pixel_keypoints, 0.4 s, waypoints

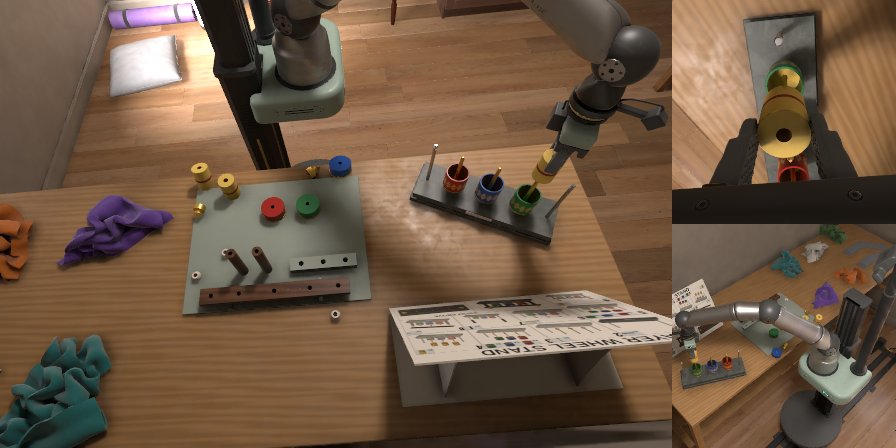R 412 -125 729, 7 47 88, -41 82 -40, 40. Base. Camera 833, -6 -47 -88

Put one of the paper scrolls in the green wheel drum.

R731365576706410562701441568 B500500500
